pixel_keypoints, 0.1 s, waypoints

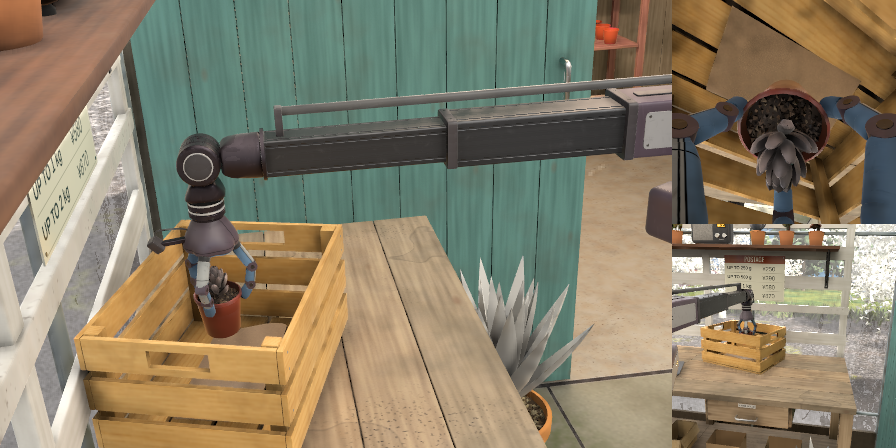R -200 122 1370, 6 91 41, 20 -41 89, 72, tips 0 -45 147, 39 22 146, -37 20 147. Camera 844, -6 -91 -41

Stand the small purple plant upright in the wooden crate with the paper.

R378540512378650517392617507t500504499i491498499m510497498
